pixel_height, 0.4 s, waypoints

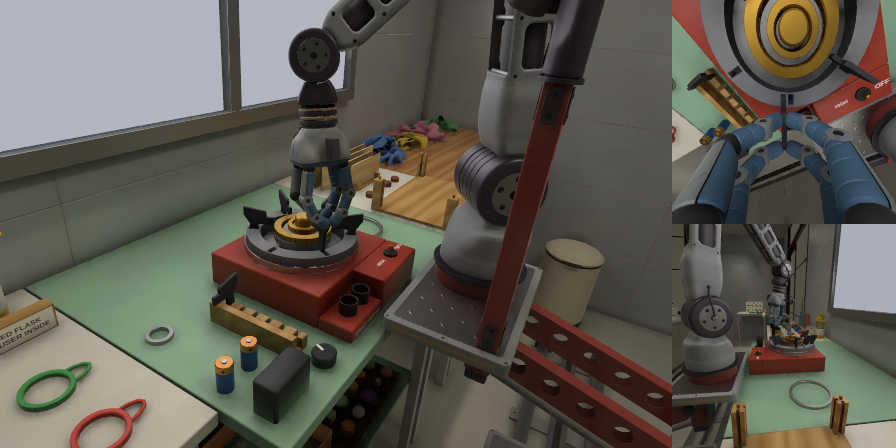R -1 306 667, 11 99 -13, 87 -3 49, 0, tips 19 -8 146, 18 9 147, -18 8 146, -18 -8 146. Base. Camera 486, 3 43 90, 100 -6 0

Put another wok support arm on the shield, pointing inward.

R325215179500500500499t500515492i500476487m500476487r500523487 B500500500
